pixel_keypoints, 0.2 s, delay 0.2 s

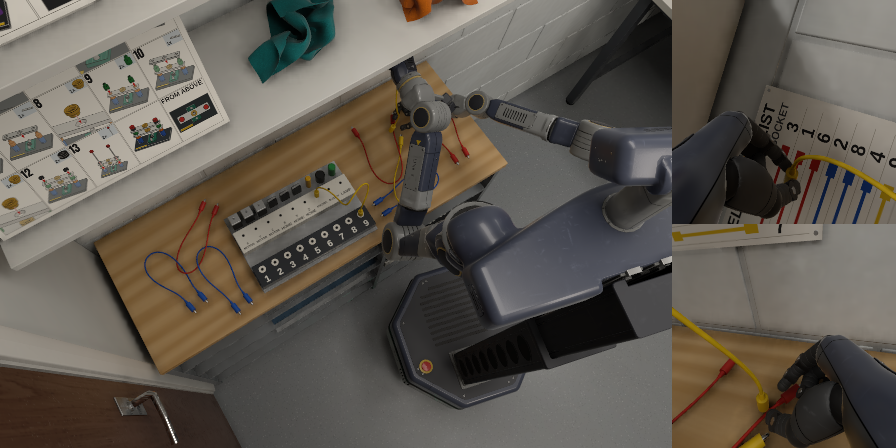R 186 -298 1587, -63 53 57, -55 -82 16, 11, tips 15 28 124, 15 65 126, 6 43 74, -10 40 66, -21 39 60. L 89 -413 1270, -69 -37 62, -15 91 37, 3, tips 15 -34 124, 16 -59 126, 6 -45 63, -10 -43 56, -22 -42 51. Base. Camera 1444, 1 -32 -95

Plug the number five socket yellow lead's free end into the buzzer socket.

R586311501561361501553344501t500500500i499500500m500500500r500500500l500500500 L577248500536240499537229501t501492498i501508498m500500500r500500500l500500500 B500500500
